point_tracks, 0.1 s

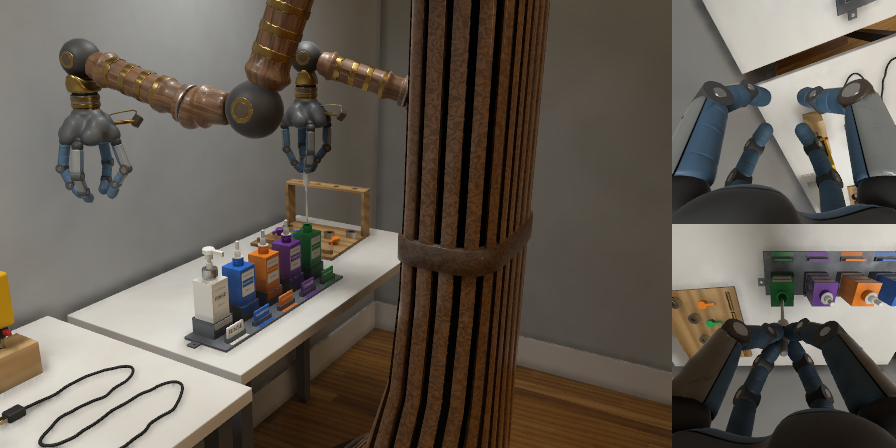R -80 -156 1733, -1 96 29, -97 6 -24, 9, tips 0 -14 178, 13 0 179, 0 14 179, -16 0 178. L -529 -74 1421, 0 95 30, 99 3 -10, 50, tips 0 35 178, 34 0 179, 0 -35 179, -35 0 179. Base. Camera 698, 0 -95 -30
0: (305.1, 120.0, 1.699)
1: (310.5, 164.6, 1.737)
2: (299.9, 165.0, 1.730)
3: (0.000, -0.014, 0.178)
4: (0.013, 0.000, 0.179)
5: (0.000, 0.014, 0.179)
6: (-0.016, 0.000, 0.178)
10: (88.7, 135.4, 1.384)
11: (110.2, 190.0, 1.418)
12: (79.8, 189.1, 1.424)
13: (0.000, 0.035, 0.178)
14: (0.034, 0.000, 0.179)
15: (0.000, -0.035, 0.179)
16: (-0.035, 0.000, 0.179)
base: (0.000, 0.000, 0.000)

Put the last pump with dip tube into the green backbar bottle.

0: (305.5, 126.8, 1.707)
1: (309.0, 171.3, 1.742)
2: (301.8, 171.5, 1.737)
3: (0.000, -0.003, 0.172)
4: (-0.005, 0.000, 0.168)
5: (0.000, -0.004, 0.168)
6: (0.001, 0.000, 0.168)
10: (88.7, 135.4, 1.385)
11: (110.3, 190.0, 1.418)
12: (79.6, 189.1, 1.425)
14: (0.035, 0.000, 0.178)
15: (0.000, -0.035, 0.178)
16: (-0.035, 0.000, 0.178)
